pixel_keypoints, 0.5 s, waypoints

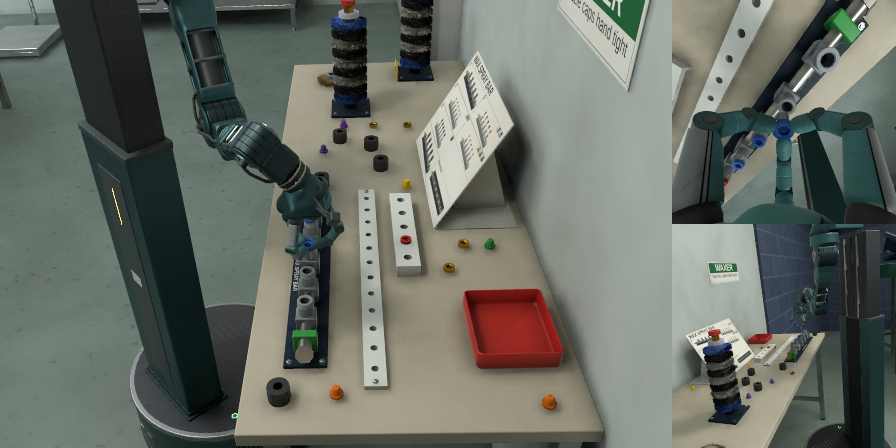R -54 49 1246, 4 81 58, -99 10 -7, 19, tips 0 -18 135, 15 9 135, -15 9 136. Base. Camera 895, -3 -81 -58

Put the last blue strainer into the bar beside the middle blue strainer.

R465469505475545504463547505t500504498i493496496m507496496 B500500500
